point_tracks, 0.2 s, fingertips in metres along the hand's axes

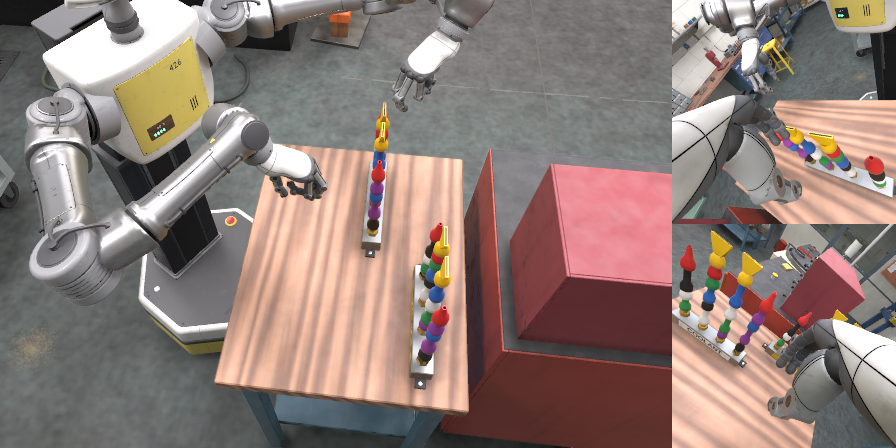R -80 -69 1094, 1 55 83, 100 3 -3, 41, tips 14 22 134, 26 80 135, 7 80 135, -11 44 71. L 172 -282 1145, 0 56 83, 76 -54 36, 59, tips 12 -13 134, 26 -88 135, 7 -89 135, -11 -43 71. Base. Camera 1196, 0 -55 -83
0: (292.6, 152.2, 0.994)
1: (282.2, 189.9, 1.095)
2: (311.3, 190.7, 1.093)
3 thumb: (0.014, 0.022, 0.134)
4 index: (0.026, 0.080, 0.135)
5 middle: (0.007, 0.080, 0.135)
6 ring: (-0.011, 0.044, 0.071)
10: (420.7, 49.2, 1.045)
11: (425.8, 86.7, 1.159)
12: (400.5, 103.0, 1.131)
13 thumb: (0.012, -0.013, 0.134)
14 index: (0.026, -0.088, 0.135)
15 middle: (0.007, -0.089, 0.135)
16 ring: (-0.011, -0.043, 0.071)
base: (0.000, 0.000, 0.000)

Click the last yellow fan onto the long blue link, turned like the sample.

done
